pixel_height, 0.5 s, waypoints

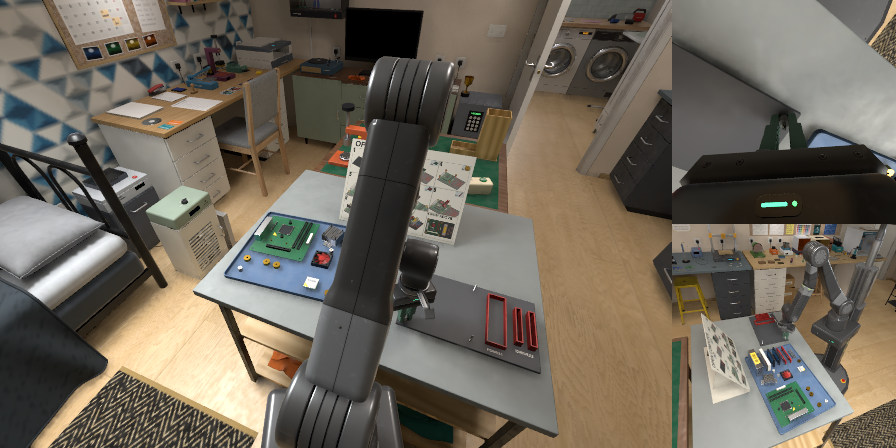R 184 717 454, 0 100 0, -97 0 -23, 12. Base. Camera 744, 0 65 76, 100 0 0

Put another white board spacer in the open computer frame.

R405311042500500500514 B500500500
